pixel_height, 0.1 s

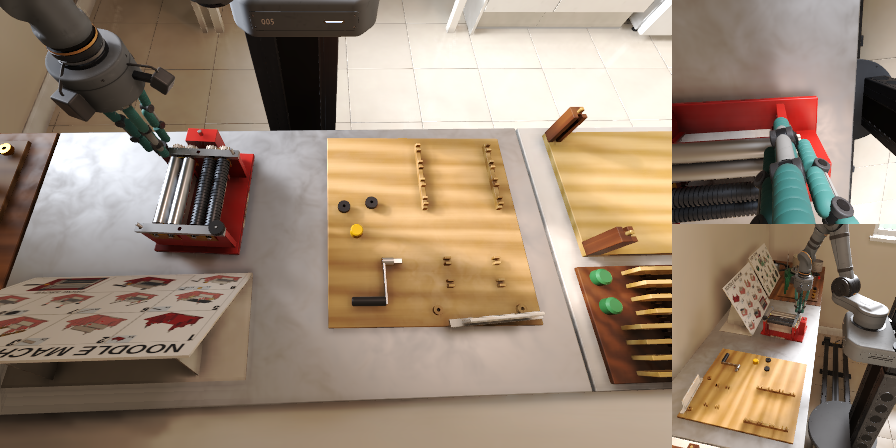R -329 513 370, 0 100 -1, -62 1 78, 24. Base. Camera 632, 2 93 38, 100 -2 0

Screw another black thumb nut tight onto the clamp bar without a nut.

R157143119500553499490 B500500500
